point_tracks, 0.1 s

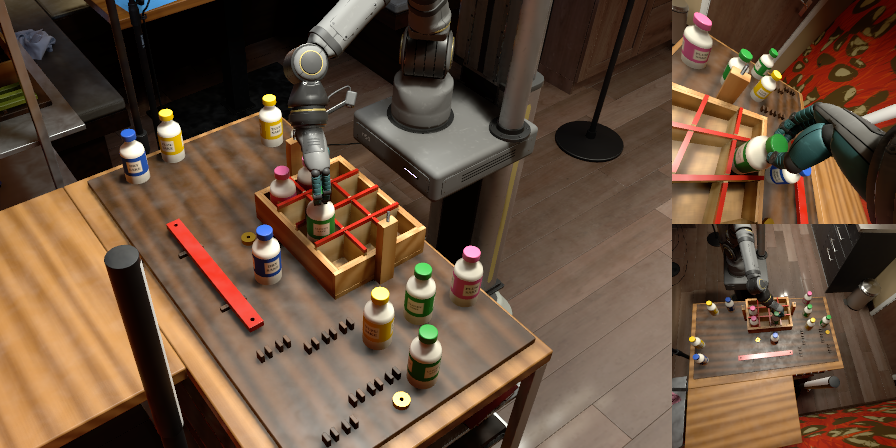R -28 -54 1235, 0 73 68, 10 68 -73, 20, tips 13 22 104, 20 56 105, 6 55 105. Base. Camera 977, 0 -73 -68
0: (317.8, 135.0, 1.153)
1: (317.8, 184.0, 1.250)
2: (319.7, 199.2, 1.221)
3: (0.013, 0.022, 0.104)
4: (0.020, 0.056, 0.105)
5: (0.006, 0.055, 0.105)
base: (0.000, 0.000, 0.000)

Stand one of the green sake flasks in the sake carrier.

0: (317.9, 148.5, 1.172)
1: (318.1, 198.5, 1.264)
2: (319.3, 208.1, 1.245)
3: (0.016, 0.051, 0.093)
4: (0.018, 0.041, 0.100)
5: (0.005, 0.041, 0.099)
